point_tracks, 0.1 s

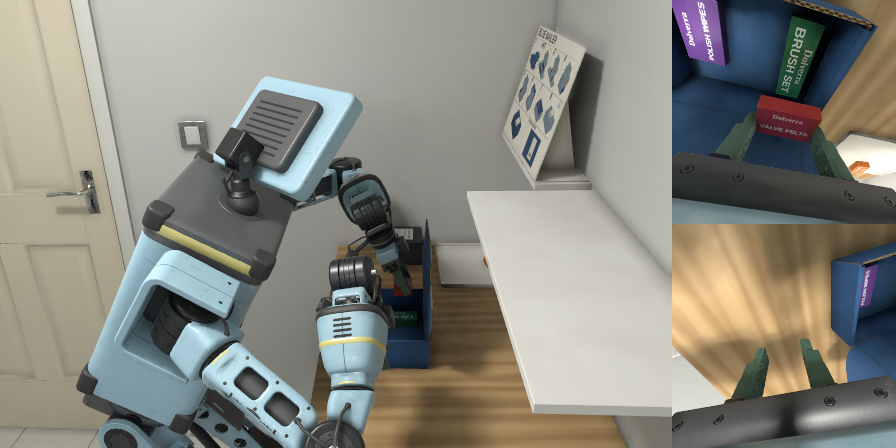R 93 258 1209, 30 79 53, 7 -57 82, 40. L 171 143 1502, 45 83 33, 7 -40 91, 64. Base. Camera 865, -4 -91 -41
0: (365.2, 310.2, 1.146)
1: (382.0, 365.4, 1.185)
2: (382.3, 342.7, 1.234)
10: (383.8, 241.5, 1.462)
11: (404.2, 273.3, 1.540)
12: (405.4, 290.1, 1.464)
base: (0.000, 0.000, 0.000)

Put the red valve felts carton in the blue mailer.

0: (365.2, 310.3, 1.146)
1: (382.0, 365.5, 1.185)
2: (382.2, 342.8, 1.234)
10: (383.7, 251.2, 1.415)
11: (404.8, 283.9, 1.491)
12: (405.6, 301.4, 1.417)
